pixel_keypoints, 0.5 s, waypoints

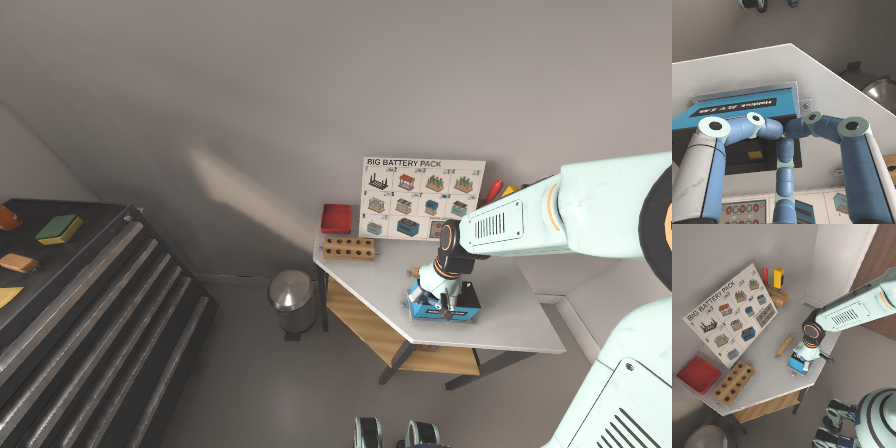R 244 203 612, -1 69 72, -74 -49 46, 6, tips 0 -10 132, 10 5 133, -9 6 132. Base. Camera 682, 0 -69 -72

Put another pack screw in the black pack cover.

R604576501594617498584605504t500498500i502502500m498500501
